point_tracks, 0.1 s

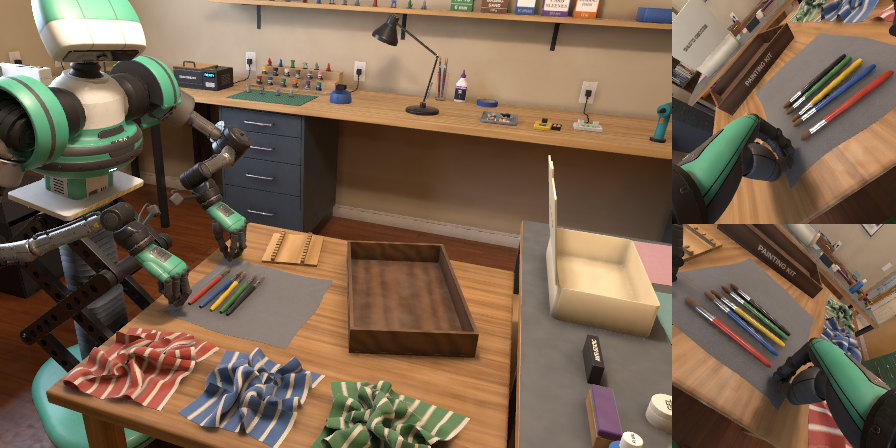R -363 169 1168, -3 91 42, 97 13 -22, 0, tips 14 39 125, 24 51 126, 6 55 125, -10 40 63, -22 40 58. L -282 81 1367, -4 91 41, -91 -20 37, 0, tips 15 -41 124, 24 -54 126, 6 -55 125, -10 -40 64, -21 -39 58. Base. Camera 1425, 4 -91 -42
0: (168.7, 250.7, 1.118)
1: (170.2, 297.0, 1.170)
2: (178.2, 298.5, 1.166)
3: (0.014, 0.039, 0.125)
4: (0.024, 0.051, 0.126)
5: (0.006, 0.055, 0.125)
6: (-0.010, 0.040, 0.063)
7: (-0.022, 0.040, 0.058)
10: (226.2, 211.7, 1.318)
11: (225.2, 252.8, 1.370)
12: (231.5, 254.5, 1.363)
13: (0.015, -0.041, 0.124)
14: (0.024, -0.054, 0.126)
15: (0.006, -0.055, 0.125)
16: (-0.010, -0.040, 0.064)
17: (-0.021, -0.039, 0.058)
base: (0.000, 0.000, 0.000)

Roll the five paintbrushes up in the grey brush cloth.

0: (172.0, 252.0, 1.116)
1: (164.5, 296.1, 1.174)
2: (186.5, 301.0, 1.163)
3: (0.015, 0.021, 0.125)
4: (0.025, 0.072, 0.126)
5: (0.006, 0.072, 0.126)
6: (-0.010, 0.041, 0.066)
7: (-0.022, 0.040, 0.059)
10: (229.1, 212.6, 1.316)
11: (221.0, 251.5, 1.376)
12: (237.9, 256.8, 1.357)
13: (0.015, -0.021, 0.125)
14: (0.025, -0.072, 0.126)
15: (0.006, -0.070, 0.126)
16: (-0.010, -0.040, 0.066)
17: (-0.021, -0.039, 0.059)
